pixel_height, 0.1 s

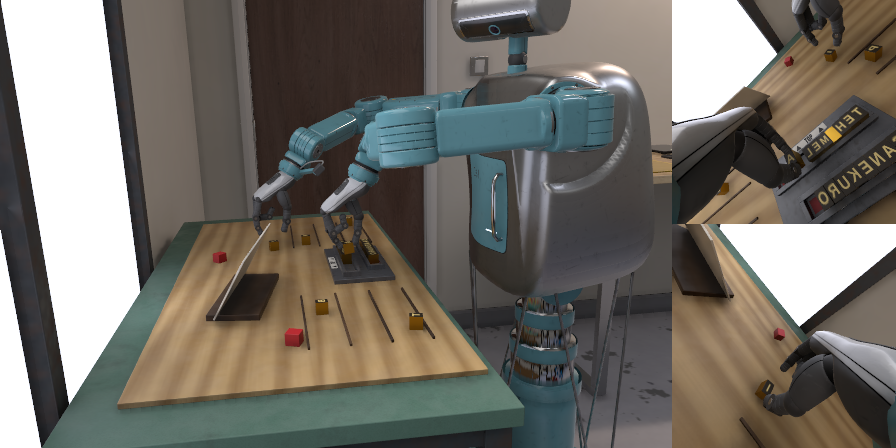R -170 336 1349, 0 100 0, -94 0 -34, 27, tips 15 18 124, 15 76 126, 6 43 74. L 8 327 1169, 15 99 1, 98 -15 12, 9, tips 16 -28 124, 16 -60 125, 6 -45 63. Base. Camera 401, -1 24 97, 100 4 0

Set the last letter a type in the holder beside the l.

R271227065500500500501t500500500i500500500m500500500 L345241074500500500491t501488497i502510497m500500501 B500500500
